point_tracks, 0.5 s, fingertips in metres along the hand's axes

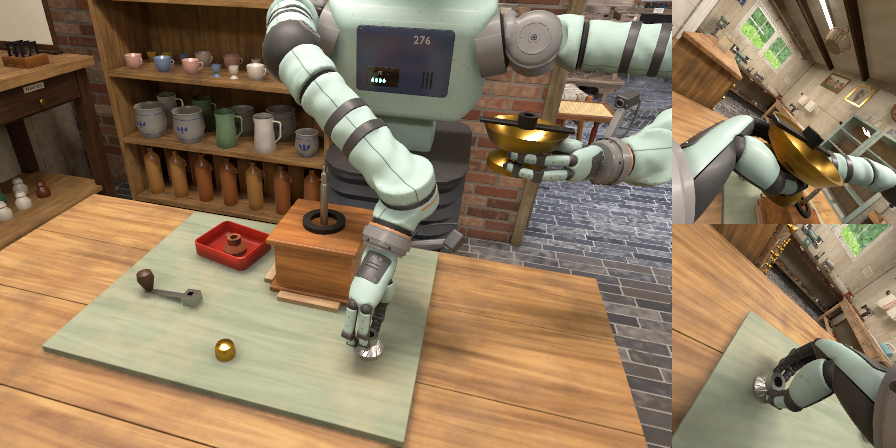R 43 148 633, -2 86 51, -59 40 -70, 20, tips 13 22 105, 20 55 106, 6 55 105. L 239 -97 622, -93 -23 28, 36 -47 81, 48, tips 13 -11 104, 17 -68 105, 3 -74 105. Base. Camera 488, 2 -86 -51
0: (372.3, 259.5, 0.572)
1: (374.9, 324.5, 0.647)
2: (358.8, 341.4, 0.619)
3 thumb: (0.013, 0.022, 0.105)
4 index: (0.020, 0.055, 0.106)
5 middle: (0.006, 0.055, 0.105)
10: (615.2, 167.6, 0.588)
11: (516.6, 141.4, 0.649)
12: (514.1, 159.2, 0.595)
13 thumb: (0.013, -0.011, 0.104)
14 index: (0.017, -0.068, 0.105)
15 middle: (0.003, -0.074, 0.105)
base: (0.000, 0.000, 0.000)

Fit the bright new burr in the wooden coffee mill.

0: (373.3, 243.2, 0.560)
1: (372.3, 314.9, 0.629)
2: (363.2, 324.1, 0.613)
3 thumb: (0.014, 0.035, 0.101)
4 index: (0.019, 0.049, 0.103)
5 middle: (0.005, 0.050, 0.102)
10: (615.3, 167.0, 0.588)
11: (516.4, 142.8, 0.643)
12: (514.5, 156.6, 0.601)
13 thumb: (0.015, -0.032, 0.100)
14 index: (0.019, -0.057, 0.104)
15 middle: (0.001, -0.063, 0.103)
